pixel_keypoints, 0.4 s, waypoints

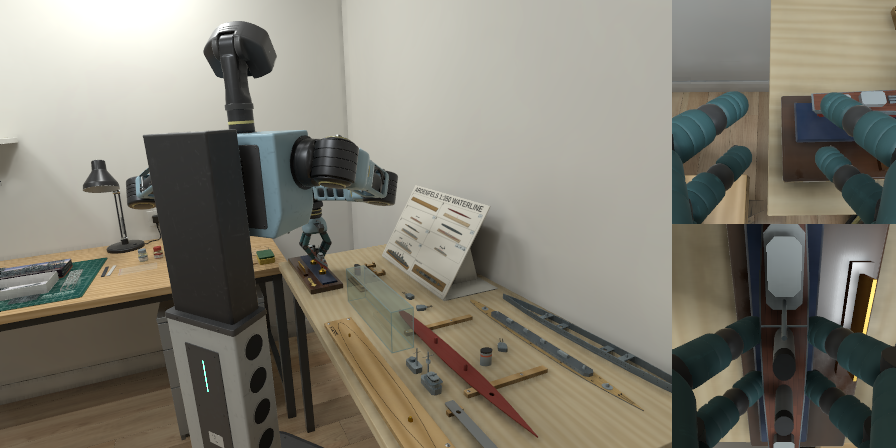R -70 103 1379, 5 96 27, -94 14 -32, 18, tips 19 -17 130, 19 18 130, -19 17 130, -19 -18 130. L -184 3 1487, 77 51 38, 31 23 -92, 39, tips 19 28 131, 19 -28 131, -19 -28 131, -19 28 131. Base. Camera 537, -6 -96 -27

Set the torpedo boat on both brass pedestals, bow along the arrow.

R477494500485541501473545498t500498500i500502500m500502500r500498500 L425475500i500500500m500500500r500500500 B500500500
